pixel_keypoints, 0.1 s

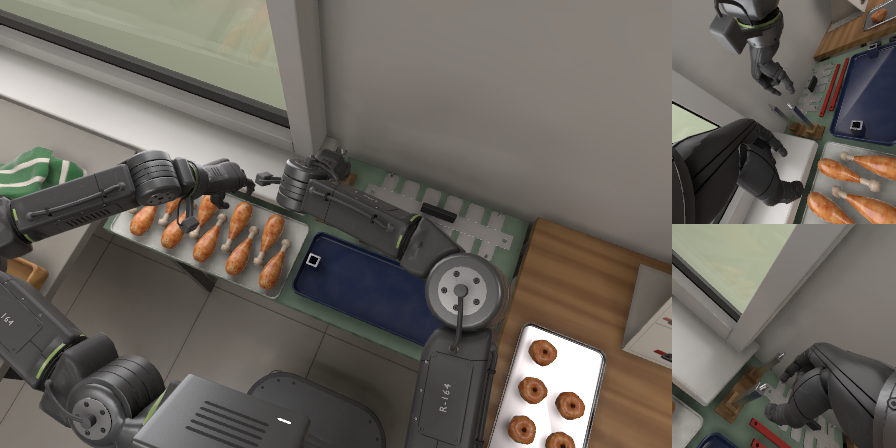R -22 -81 964, 2 37 93, 38 -86 33, 20, tips 13 17 104, 13 62 106, 5 37 62, -8 34 55, -18 33 50. L -187 -49 954, 3 35 94, -84 51 -17, 22, tips 13 -15 104, 13 -64 105, 5 -37 63, -8 -34 56, -18 -33 50. Base. Camera 1839, -2 -35 -93

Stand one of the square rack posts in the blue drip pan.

R486383527484443524493414525t500500500i500500500m500500500r500500500l500500500 L386418501389470500411451502t500500500i500500500m500500500r499500500l500501500 B500500500
